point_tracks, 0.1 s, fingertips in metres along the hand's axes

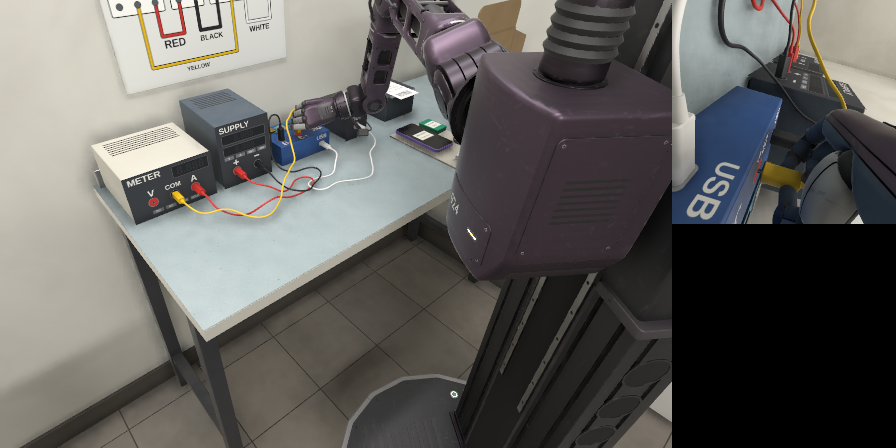R -102 -242 1061, -75 5 66, -60 38 -71, 0, tips 8 31 89, 15 49 92, 6 38 53, -9 36 47, -19 35 43. Base. Camera 1322, 2 -78 -62
0: (329.6, 114.0, 0.982)
1: (296.2, 123.6, 1.068)
2: (290.8, 125.4, 1.054)
3 thumb: (0.008, 0.031, 0.089)
4 index: (0.015, 0.049, 0.092)
5 middle: (0.006, 0.038, 0.053)
6 ring: (-0.009, 0.036, 0.047)
7 little: (-0.019, 0.035, 0.043)
base: (0.000, 0.000, 0.000)

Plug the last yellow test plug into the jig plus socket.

0: (330.5, 117.6, 0.990)
1: (297.7, 127.8, 1.077)
2: (292.3, 129.6, 1.063)
3 thumb: (0.018, 0.055, 0.071)
4 index: (0.022, 0.023, 0.070)
7 little: (-0.018, 0.035, 0.043)
